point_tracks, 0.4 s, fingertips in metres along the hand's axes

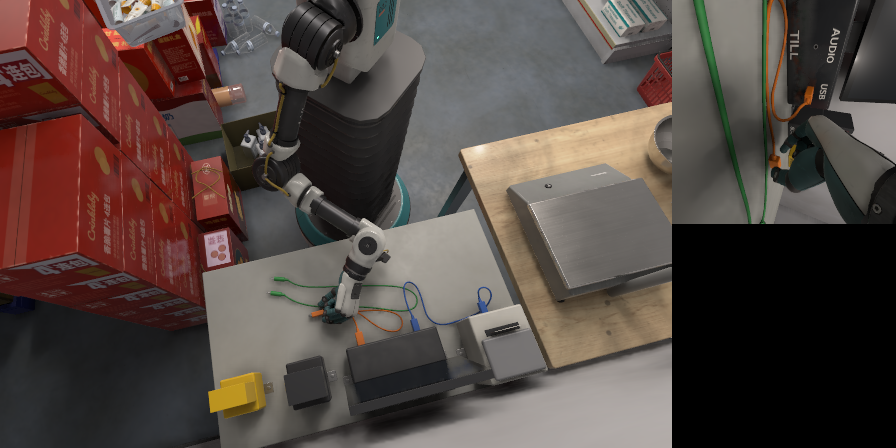R -29 224 957, -74 42 52, 26 90 -36, 13, tips 15 27 125, 15 67 125, 7 43 74, -10 40 66, -21 39 59. Base. Camera 1844, -3 -37 -93
0: (360.2, 295.2, 0.895)
1: (322.2, 304.2, 0.963)
2: (325.4, 316.6, 0.952)
3 thumb: (0.015, 0.027, 0.125)
4 index: (0.015, 0.067, 0.125)
5 middle: (0.007, 0.043, 0.074)
6 ring: (-0.010, 0.040, 0.066)
7 little: (-0.021, 0.039, 0.059)
base: (0.000, 0.000, 0.000)

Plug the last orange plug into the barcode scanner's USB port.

0: (357.9, 296.3, 0.903)
1: (320.4, 305.1, 0.971)
2: (323.6, 317.6, 0.959)
4 index: (0.014, 0.067, 0.125)
7 little: (-0.022, 0.040, 0.059)
